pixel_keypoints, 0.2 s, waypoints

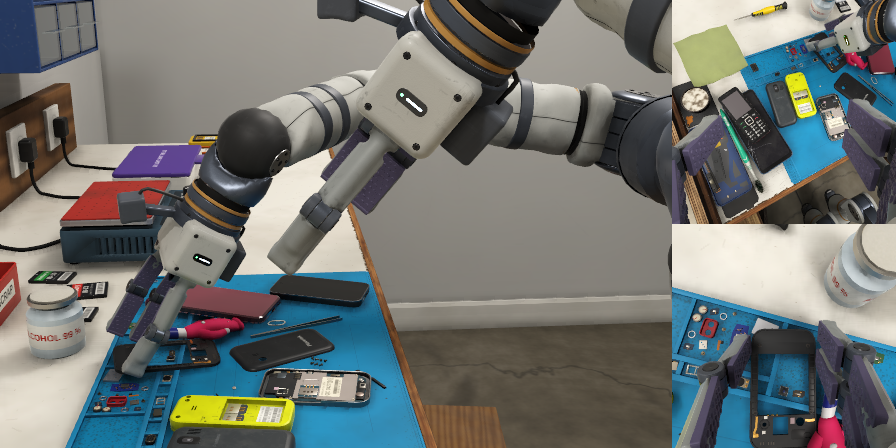R -199 116 753, -53 83 18, -31 -39 87, 57. L -9 -4 500, -53 64 55, 36 -41 84, 100. Camera 374, 0 -95 -31

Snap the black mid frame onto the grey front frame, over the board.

R360524499304696509299648491 L593291501
